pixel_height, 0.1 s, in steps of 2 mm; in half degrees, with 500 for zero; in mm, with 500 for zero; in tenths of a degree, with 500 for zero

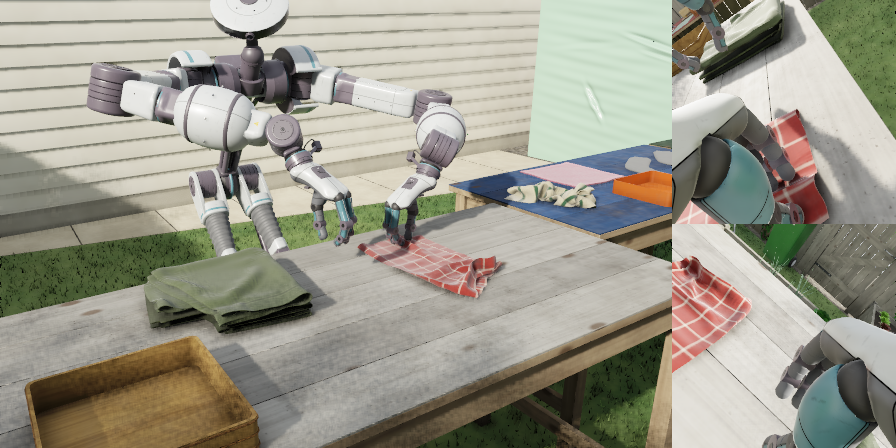R -17 476 1286, 4 100 -7, 72 -7 -69, 41, tips 22 27 153, 30 88 154, 6 88 155. L 166 562 1497, 0 100 1, 75 0 66, 24, tips 22 -35 154, 30 -80 155, 6 -78 155. Base. Camera 1383, -1 33 94, 100 2 0

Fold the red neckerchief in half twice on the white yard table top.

R332234453500500500499t500499500i500501500m500500500 L402236408501500499491t499495500i500506500m500506500
